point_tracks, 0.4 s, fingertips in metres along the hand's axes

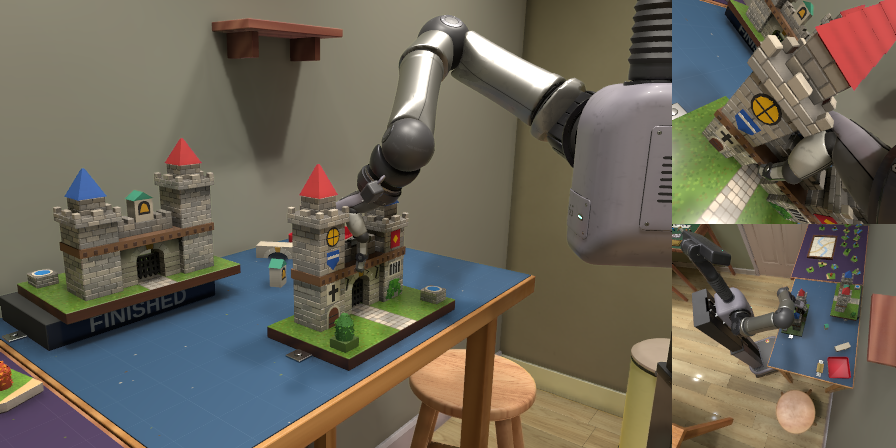R 9 54 842, -1 97 22, -80 -14 58, 50, tips 13 8 105, 18 71 105, 3 70 105, -11 70 102. Base. Camera 352, 0 -97 -24
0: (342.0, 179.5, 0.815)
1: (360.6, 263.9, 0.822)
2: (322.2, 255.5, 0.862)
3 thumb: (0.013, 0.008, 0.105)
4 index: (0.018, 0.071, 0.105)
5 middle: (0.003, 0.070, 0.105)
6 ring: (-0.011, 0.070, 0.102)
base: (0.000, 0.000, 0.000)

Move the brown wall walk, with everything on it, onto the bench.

0: (338.4, 170.3, 0.805)
1: (355.9, 253.7, 0.823)
2: (325.6, 247.3, 0.855)
3 thumb: (0.015, 0.044, 0.095)
4 index: (0.017, 0.049, 0.102)
5 middle: (0.003, 0.060, 0.103)
6 ring: (-0.011, 0.065, 0.102)
